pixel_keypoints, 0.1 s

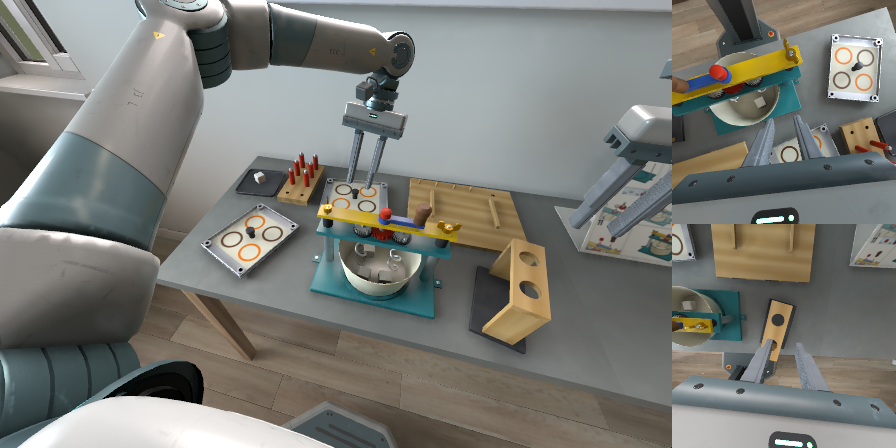R 416 -2 391, 0 69 72, 94 24 -24, 42. L 59 -107 606, -18 83 52, -91 -34 24, 36. Base. Head 20 46. Camera 563, 0 -69 -72

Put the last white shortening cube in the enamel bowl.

R833396500737490500783504500 L519351532497416539515429529 B500500500 E499500
